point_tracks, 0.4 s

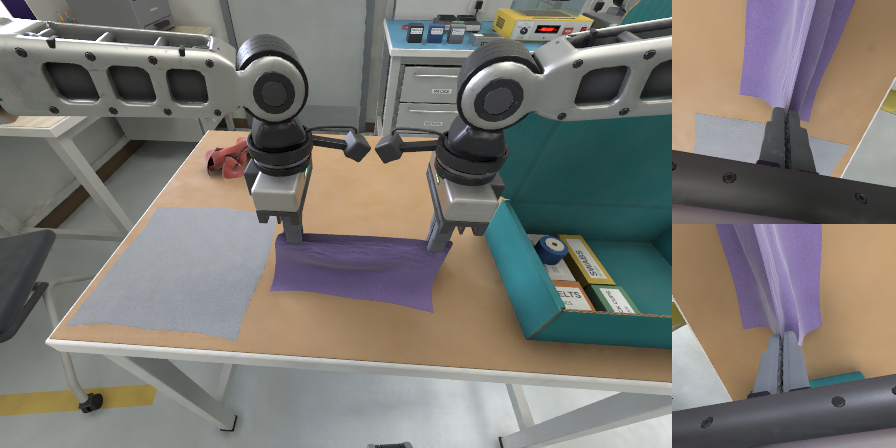R 140 24 401, 0 70 72, 9 -71 70, 2. L -60 11 413, 0 69 72, -8 72 -69, 2. Base. Head -3 46. Camera 392, 0 -70 -72
0: (462.2, 168.7, 0.315)
1: (436.2, 246.0, 0.393)
2: (433.7, 234.2, 0.409)
10: (282.8, 160.4, 0.326)
11: (292.4, 236.7, 0.405)
12: (295.2, 225.3, 0.420)
base: (0.000, 0.000, 0.000)
head: (-0.050, 0.801)

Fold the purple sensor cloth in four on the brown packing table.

0: (477.6, 150.5, 0.279)
1: (446.0, 240.5, 0.356)
2: (442.6, 226.7, 0.373)
10: (275.5, 141.1, 0.290)
11: (287.2, 230.2, 0.367)
12: (290.9, 216.2, 0.385)
